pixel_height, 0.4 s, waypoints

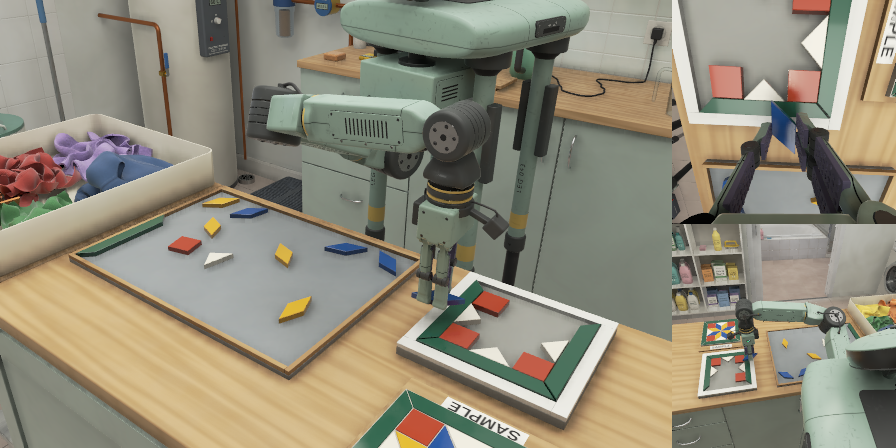R 160 502 769, 0 100 1, -56 1 -83, 30. Base. Camera 576, 1 46 89, 100 -1 0

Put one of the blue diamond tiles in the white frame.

R481305060499505500497 B500500500
